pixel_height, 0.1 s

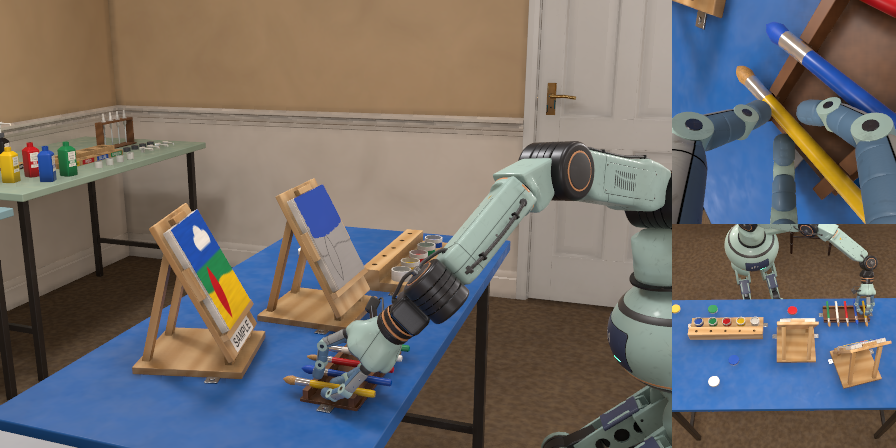R -20 576 1189, -65 71 27, 66 71 -26, 23, tips 0 -20 147, 17 10 147, -17 10 147. Base. Camera 608, 0 25 97, 100 1 0

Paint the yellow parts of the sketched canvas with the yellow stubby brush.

R328383029500500500499t500500500i500500500m500500500 B500500500
